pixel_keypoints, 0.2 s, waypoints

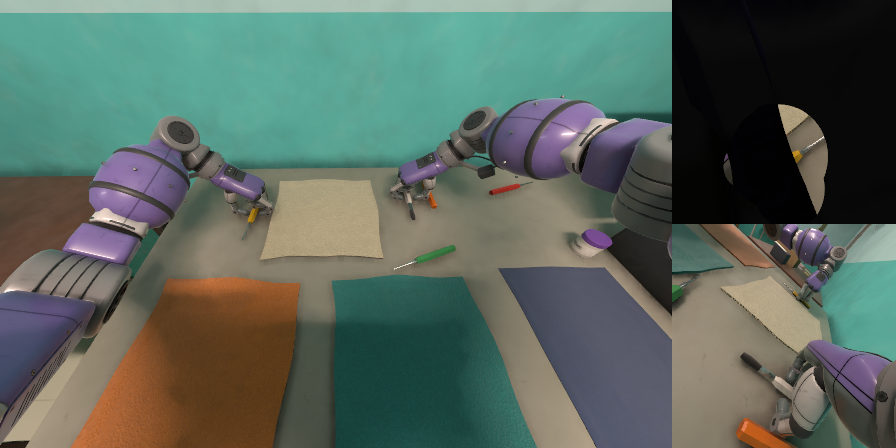R 192 -65 605, 0 58 82, -100 -2 1, 14, tips 17 26 106, 17 68 107, 6 44 75, -10 40 67. L -204 -22 567, 0 63 78, -100 -4 4, 15, tips 17 -26 106, 17 -68 107, 6 -43 75, -10 -40 66. Base. Head 0 49. Camera 408, 0 -66 -75

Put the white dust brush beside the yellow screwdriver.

R583410500578463500562462500t501501500i500500500m500501500r500500500 L403430500410485500427486500t500500500i500501501m500500500r500500500 B500500500
